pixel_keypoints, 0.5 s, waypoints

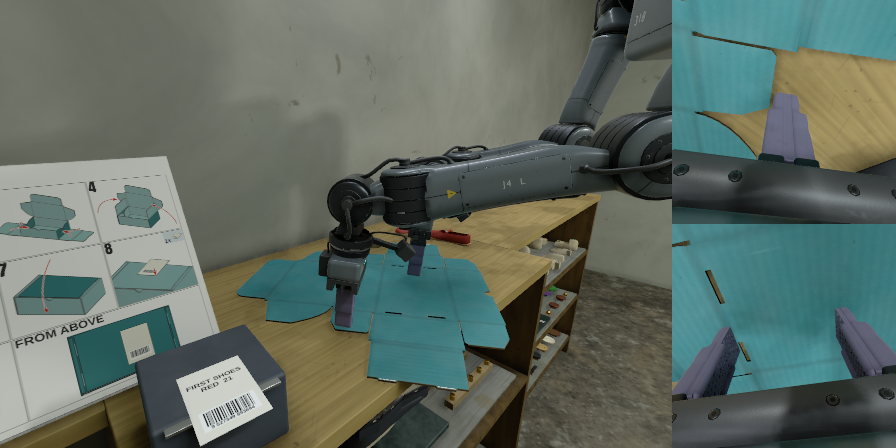R 186 89 800, -7 95 30, -22 27 -94, 90. L 14 160 574, -7 95 30, -22 28 -93, 0. Base. Camera 349, -1 -96 -28

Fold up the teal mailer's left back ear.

R587504505579562504580591505 L517563515510662514512653513 B500500500
